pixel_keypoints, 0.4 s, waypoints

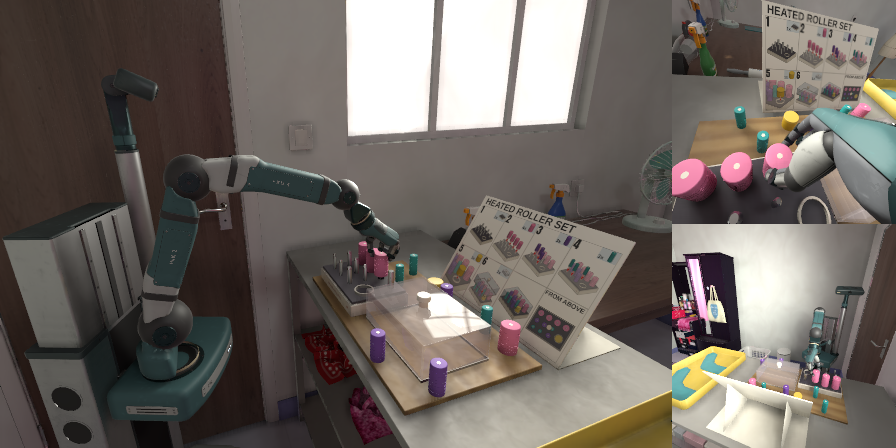R 129 88 1045, -2 70 71, 95 22 -20, 21, tips 15 22 124, 15 72 125, 7 45 63. Base. Camera 550, -2 -95 -32

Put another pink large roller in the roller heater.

R549508505535547505552554503t500495500i500505500m500500500 B500500500
